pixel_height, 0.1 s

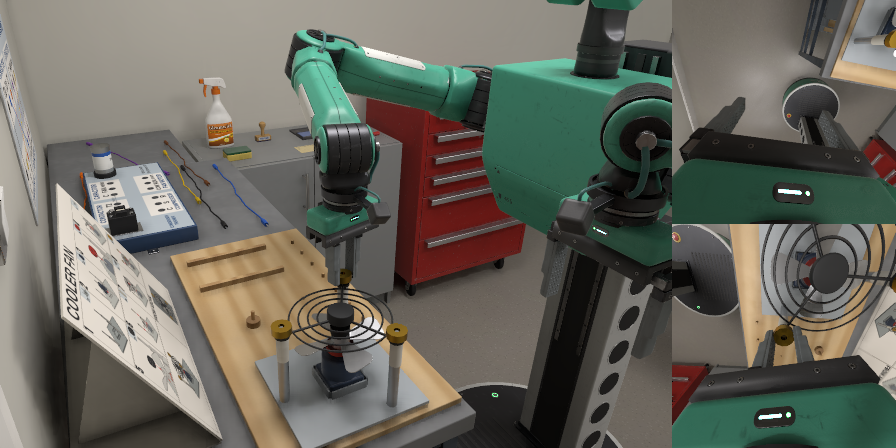R 13 446 724, 0 100 0, -75 0 -66, 27. L 284 342 473, 0 100 0, -45 0 89, 110. Base. Camera 605, 0 44 90, 100 -1 0

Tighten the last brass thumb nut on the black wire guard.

R342272160499527500473 L593312264 B500500500
